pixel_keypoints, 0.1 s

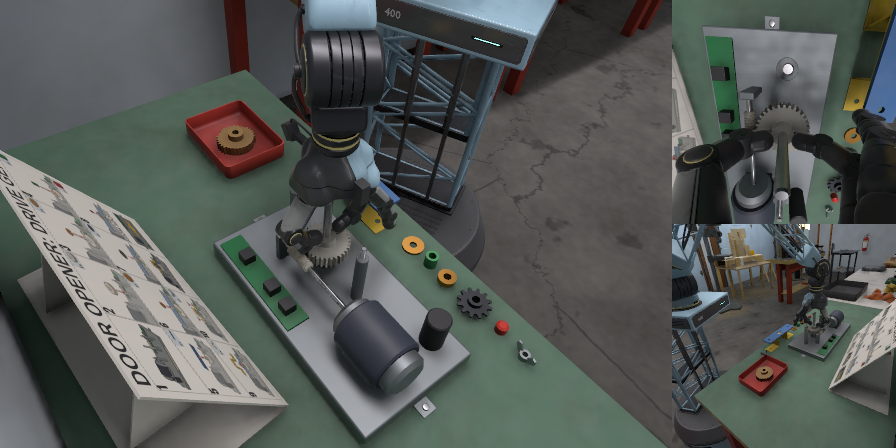R -12 15 764, -7 66 75, 79 -42 44, 21, tips 0 -25 158, 30 97 175, 0 20 160, -30 97 175. Camera 676, 7 -66 -75

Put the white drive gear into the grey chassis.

R496426500479524499503504502t500497500i500505498m500503500r500505498
